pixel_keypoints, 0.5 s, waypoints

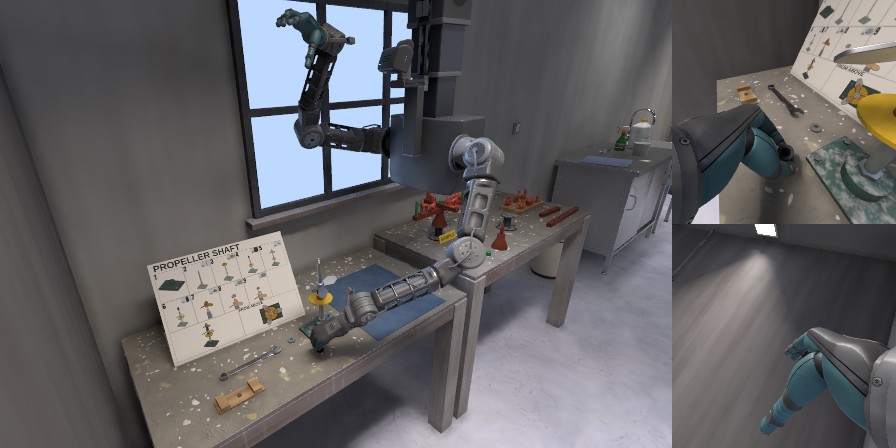R -98 -468 942, -29 82 -48, -36 -56 -74, 96, tips 15 -12 123, 21 106 124, 4 106 125, -13 107 122. L -54 389 1211, -20 65 74, 89 -20 42, 10, tips 15 -29 125, 15 -65 126, 6 -43 74, -10 -41 66. Base. Camera 851, -3 -93 -37

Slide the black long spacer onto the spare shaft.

L490647500486670498480673501t501485495i502514495m500500495r500500495 B500500500
